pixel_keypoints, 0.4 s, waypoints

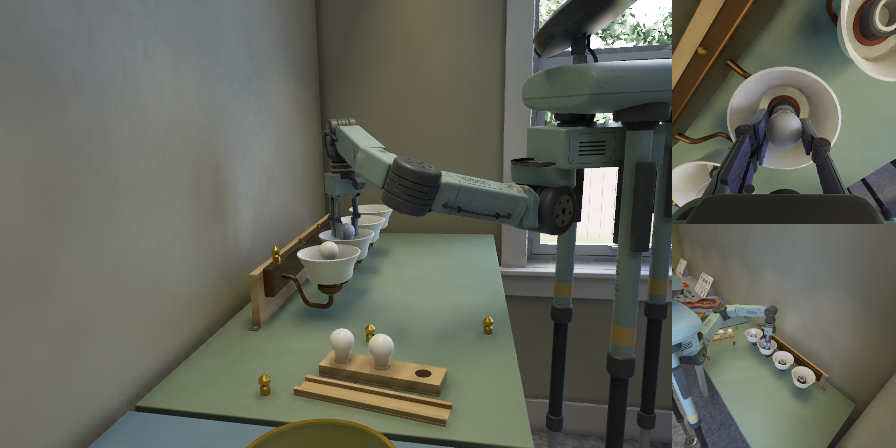R 26 15 1318, 5 98 21, 87 -14 47, 39. Base. Camera 454, -5 -98 -21

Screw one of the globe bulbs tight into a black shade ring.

R507438500497510498521504502 B500500500
